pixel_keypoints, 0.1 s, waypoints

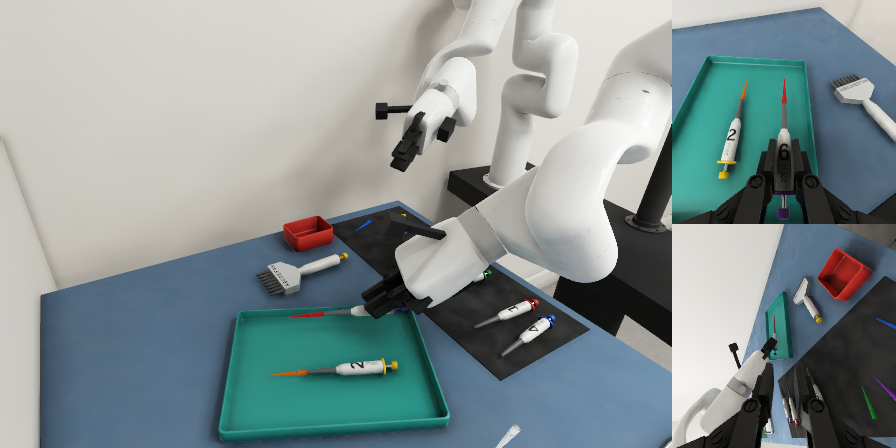R 129 -133 834, -52 73 -44, 3 53 85, 22. L 66 106 625, -79 56 26, -10 -53 84, 15. Camera 464, 1 -87 -49

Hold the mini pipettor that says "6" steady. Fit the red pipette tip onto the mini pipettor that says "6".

R593337499567384500565406500 L612548494540611482542624501
